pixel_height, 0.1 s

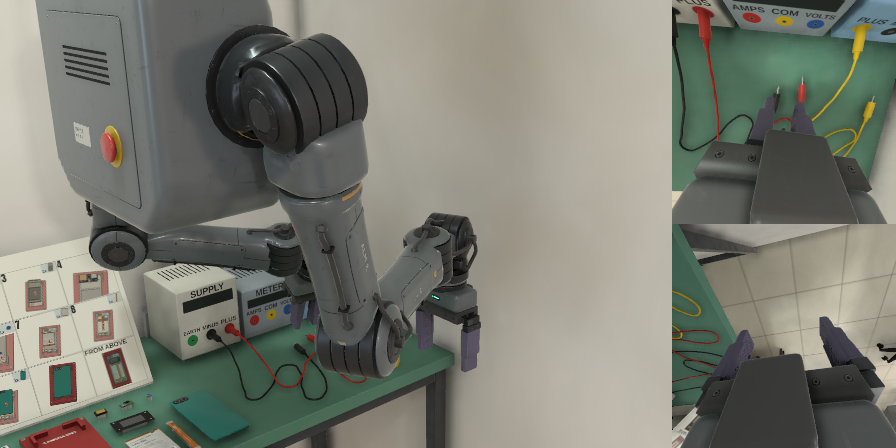R 164 650 1270, 0 100 0, 60 0 -80, 94. L -89 692 1515, -19 93 33, 86 0 51, 28. Base. Camera 764, -1 31 95, 100 4 0

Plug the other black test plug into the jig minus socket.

R446351114500500500500 L300323069500501499500 B500500500
